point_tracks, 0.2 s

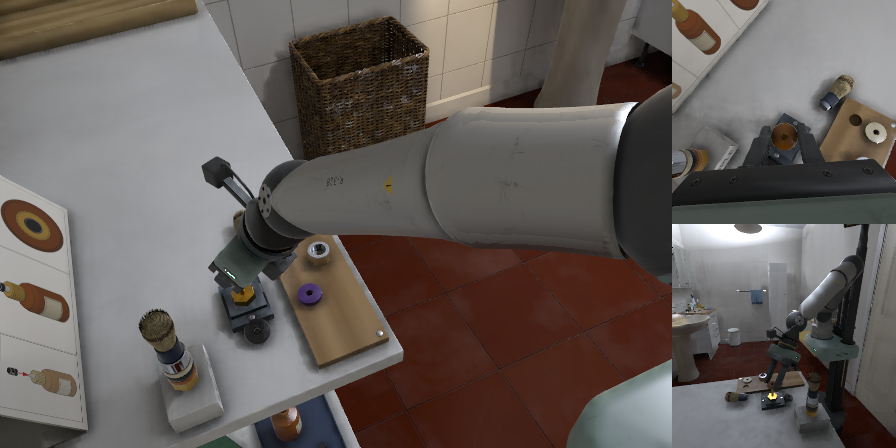R -134 58 718, -44 37 82, 52 -64 56, 34. Camera 636, -6 -69 -73
0: (263.3, 234.9, 0.619)
1: (220.5, 281.0, 0.703)
2: (246.0, 253.0, 0.733)

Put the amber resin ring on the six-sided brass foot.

0: (264.7, 237.4, 0.622)
1: (230.0, 274.0, 0.715)
2: (239.4, 263.6, 0.726)
